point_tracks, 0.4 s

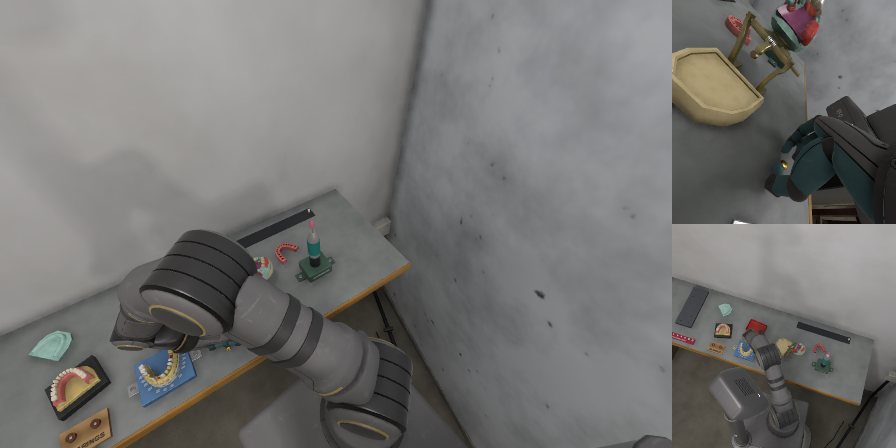R -240 272 680, 1 68 74, 96 -21 18, 9, tips 15 23 90, 15 53 92, 5 36 59. Base. Head -39 48. Camera 688, 0 -68 -74
0: (212.4, 320.3, 0.591)
1: (222.2, 345.3, 0.677)
2: (235.2, 341.8, 0.682)
3: (0.015, 0.023, 0.090)
4: (0.015, 0.053, 0.092)
5: (0.005, 0.036, 0.059)
base: (0.000, 0.000, 0.000)
head: (-0.682, 0.830)

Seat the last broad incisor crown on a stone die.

0: (212.1, 319.3, 0.587)
1: (221.9, 344.5, 0.673)
2: (234.7, 341.0, 0.678)
3: (0.014, 0.024, 0.090)
4: (0.015, 0.054, 0.092)
5: (0.005, 0.036, 0.062)
